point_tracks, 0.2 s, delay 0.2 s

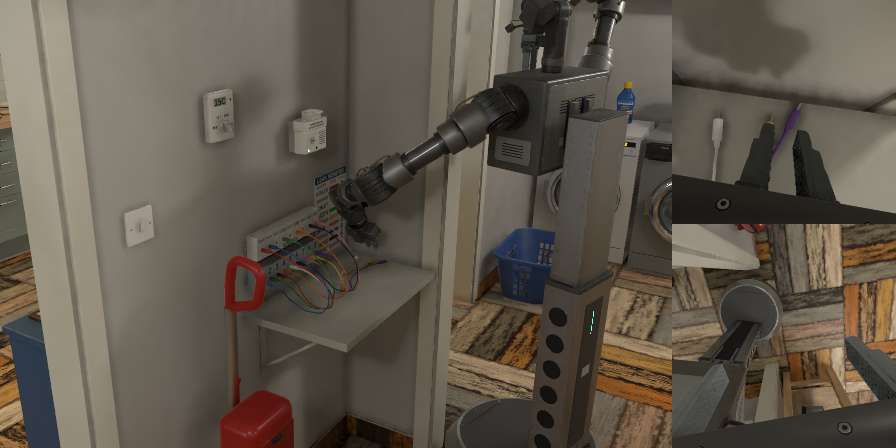R 659 -528 2389, 0 94 34, 45 -30 84, 110. L 126 70 2434, 37 55 75, 81 21 -55, 19. Base. Camera 966, 0 -94 -34
0: (531.5, 31.9, 2.348)
1: (523.9, 70.5, 2.334)
2: (532.2, 66.1, 2.443)
10: (359.3, 224.4, 2.345)
11: (375.9, 244.5, 2.424)
12: (366.5, 242.0, 2.445)
base: (0.000, 0.000, 0.000)

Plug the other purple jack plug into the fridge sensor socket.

0: (531.6, 32.0, 2.348)
1: (523.9, 70.5, 2.334)
2: (532.3, 66.2, 2.443)
10: (359.5, 232.3, 2.380)
11: (379.4, 253.8, 2.443)
12: (371.9, 250.5, 2.471)
